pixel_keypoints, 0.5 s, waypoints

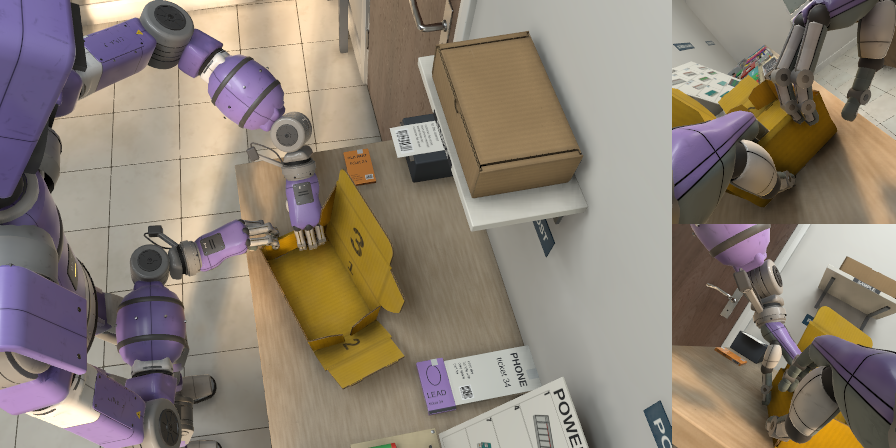R -148 32 1310, 59 11 80, 71 -53 -46, 36, tips 15 22 124, 19 69 125, 7 77 127, -13 73 122. L -64 26 1354, 6 59 81, -21 -78 58, 3, tips 17 -44 124, 21 -65 124, 4 -60 124, -13 -60 122. Base. Camera 1214, -2 -48 -88

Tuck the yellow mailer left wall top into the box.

R371507482409526483426506485t500500499i502502500m497494499r501499500 L462466504468515502469525505t499478490i500507498m500508497 B500500500
